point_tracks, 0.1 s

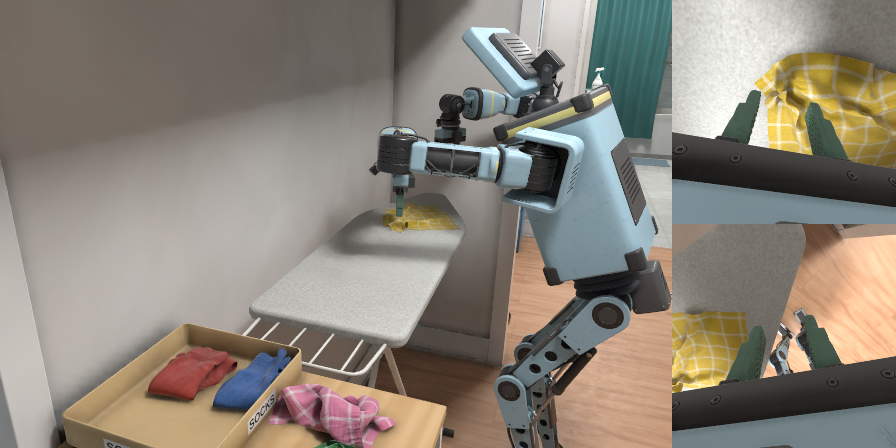R 416 -229 2001, 2 95 32, 86 -17 48, 42. L 202 -45 1731, 1 94 34, 12 -33 94, 50. Base. Camera 1466, -1 -95 -33
0: (449.6, 128.0, 1.963)
1: (441.4, 161.7, 1.986)
2: (454.3, 159.7, 2.016)
10: (399.8, 172.0, 1.691)
11: (398.7, 205.4, 1.764)
12: (398.5, 212.2, 1.698)
base: (0.000, 0.000, 0.000)

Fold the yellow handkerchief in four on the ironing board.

0: (447.0, 129.8, 1.956)
1: (438.2, 163.6, 1.979)
2: (452.1, 161.6, 2.009)
10: (401.4, 166.9, 1.684)
11: (401.0, 200.4, 1.758)
12: (399.1, 207.4, 1.689)
